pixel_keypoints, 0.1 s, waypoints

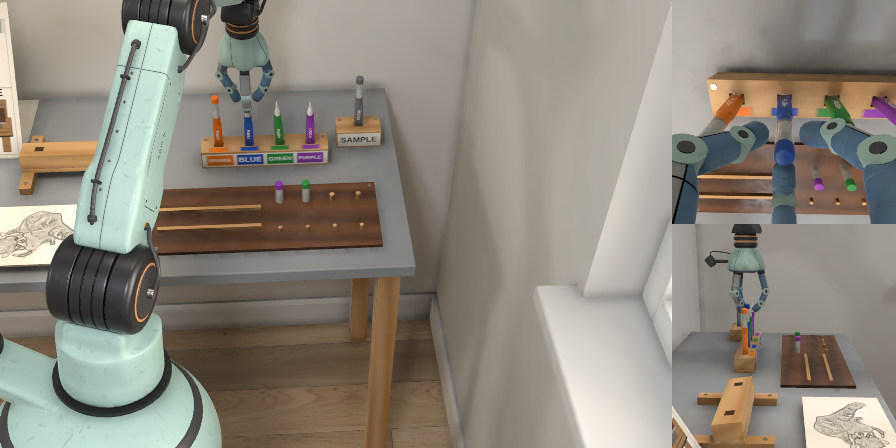R -170 -238 1758, -2 71 70, 91 31 -29, 27, tips 0 -21 147, 19 11 146, -19 11 147. Base. Camera 2015, 1 -71 -70

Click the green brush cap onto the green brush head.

R410220489403297489422306490t500500500i500500500m499501500 B500500500
